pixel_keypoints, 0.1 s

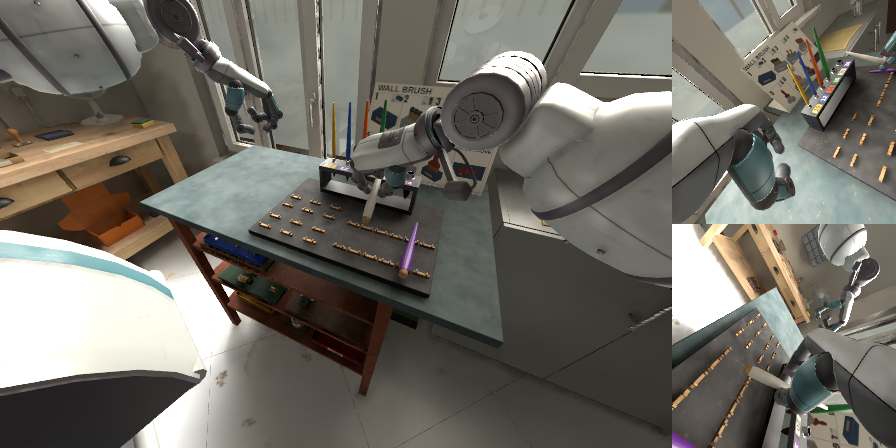R 84 -74 478, 11 37 92, -92 -33 24, 1, tips 21 43 153, 24 75 155, 9 56 79. L -206 -246 604, 0 77 63, -83 35 -43, 9, tips 24 -37 133, 27 -78 135, 9 -54 93. Camera 387, 0 -77 -64

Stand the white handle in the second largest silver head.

R547384481548426500541422496t501510497i501492498m500499500 L412285500417364497429362503t500500500i500500500m500500500
